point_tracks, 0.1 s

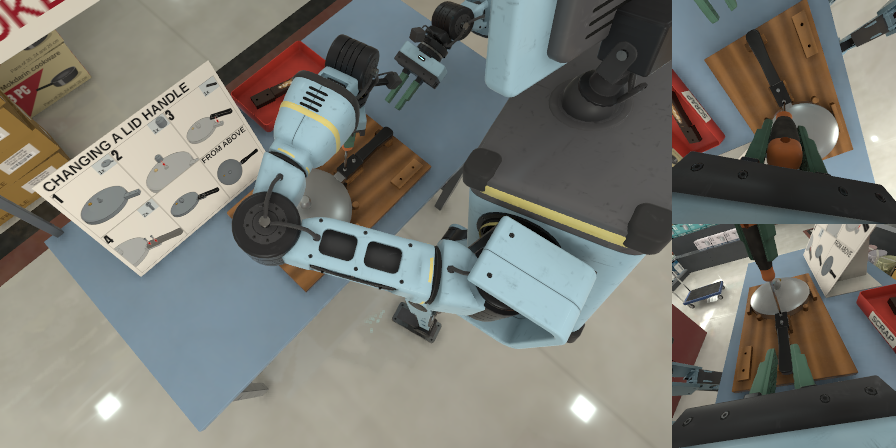R 139 -290 989, -57 77 29, -73 -64 24, 20. L 24 -189 881, -1 36 93, 12 93 -36, 33. Base. Camera 952, 0 -35 -94
0: (426.3, 55.2, 0.954)
1: (400.5, 105.0, 0.984)
2: (387.6, 95.5, 0.993)
10: (348.9, 96.3, 0.770)
11: (348.2, 143.8, 0.872)
12: (344.9, 122.5, 0.891)
base: (0.000, 0.000, 0.000)

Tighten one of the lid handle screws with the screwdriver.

0: (426.2, 55.2, 0.954)
1: (400.5, 105.0, 0.984)
2: (387.6, 95.5, 0.994)
10: (348.5, 98.5, 0.773)
11: (344.7, 138.4, 0.881)
12: (348.2, 130.6, 0.888)
